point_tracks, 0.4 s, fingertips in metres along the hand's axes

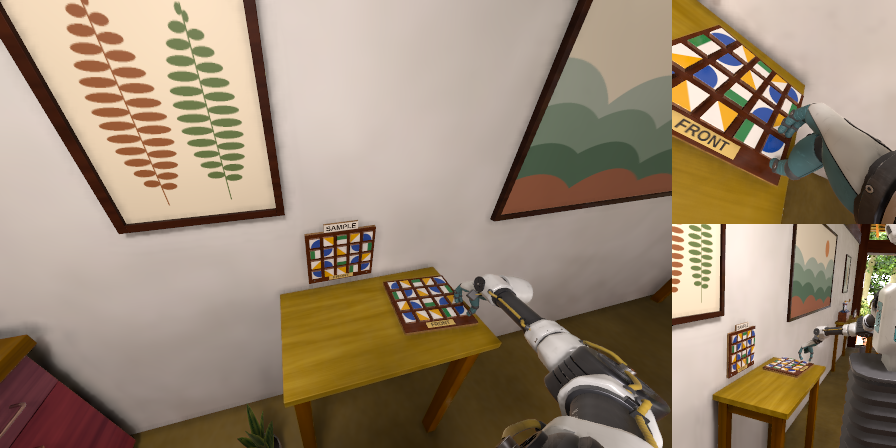R 470 300 822, 1 86 52, -15 -51 85, 43, tips 15 18 125, 24 75 125, 6 76 126, -10 43 56, -22 42 51. Base. Camera 730, 0 -86 -52
0: (473.4, 281.3, 0.759)
1: (468.6, 312.1, 0.795)
2: (457.9, 298.1, 0.848)
3 thumb: (0.015, 0.018, 0.125)
4 index: (0.024, 0.075, 0.125)
5 middle: (0.006, 0.076, 0.126)
6 ring: (-0.010, 0.043, 0.056)
7 little: (-0.022, 0.042, 0.051)
base: (0.000, 0.000, 0.000)

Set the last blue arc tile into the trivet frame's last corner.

0: (494.3, 272.7, 0.733)
1: (488.7, 307.4, 0.760)
2: (475.8, 289.0, 0.829)
3 thumb: (0.015, 0.008, 0.124)
4 index: (0.024, 0.085, 0.125)
5 middle: (0.006, 0.085, 0.125)
6 ring: (-0.010, 0.042, 0.063)
7 little: (-0.021, 0.040, 0.057)
